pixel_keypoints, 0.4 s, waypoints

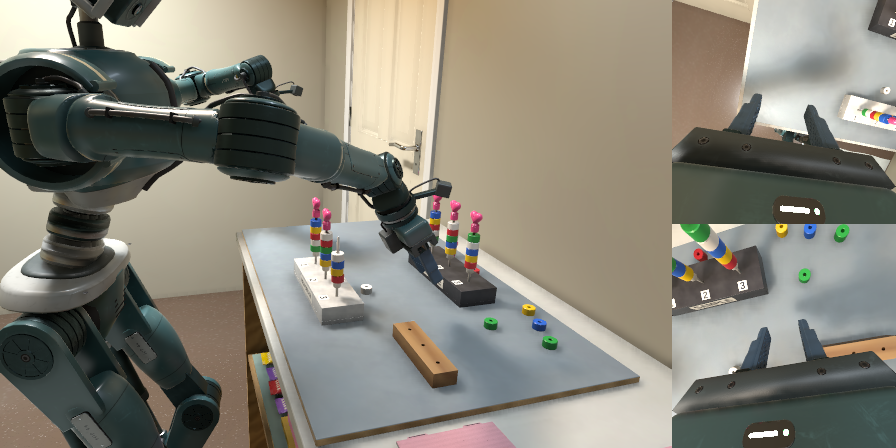R 165 83 876, 46 78 42, 30 31 -90, 40. L -127 -178 1234, 29 87 39, 31 30 -90, 60. Base. Camera 460, 2 -95 -31

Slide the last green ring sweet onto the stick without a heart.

R619543503637603503657626503 L433325500 B500500500
